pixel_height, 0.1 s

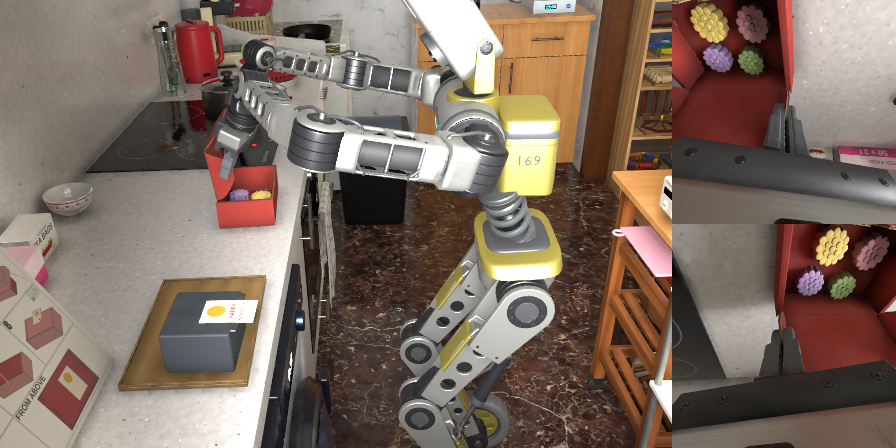R -273 546 1481, -37 91 -17, 36 -3 -93, 2. L -264 546 1283, -38 91 13, -26 3 -97, 2. Base. Camera 684, -2 47 88, 100 5 0

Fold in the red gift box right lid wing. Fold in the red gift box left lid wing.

R238141133501528509498 L231171133498472508498 B500500500
